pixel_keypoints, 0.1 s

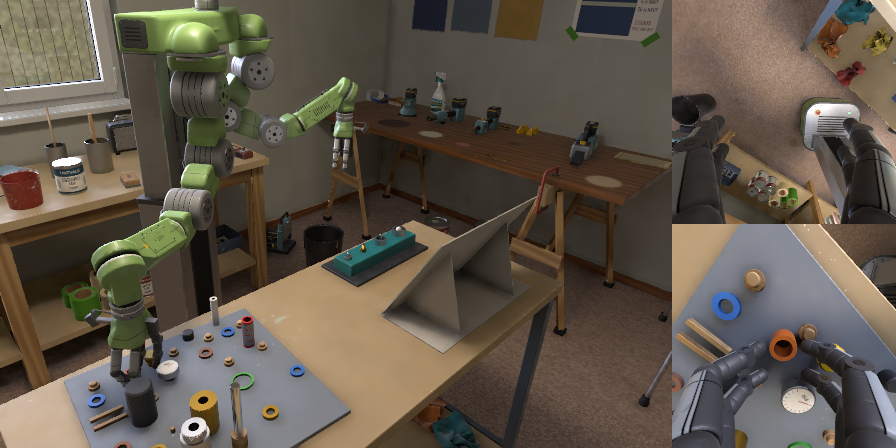R -397 300 993, -2 90 44, 10 -44 89, 37, tips 19 -27 147, 18 26 146, -18 27 146, -18 -27 147. L 27 -240 1820, -3 90 44, -17 43 -89, 126, tips 18 74 147, 18 -74 147, -18 -74 147, -18 74 147. Base. Camera 751, 2 -90 -44

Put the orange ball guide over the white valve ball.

R296647500300730505311707496t500506500i500493501m500492500r500508500 L507356500503412500509394500 B500500500
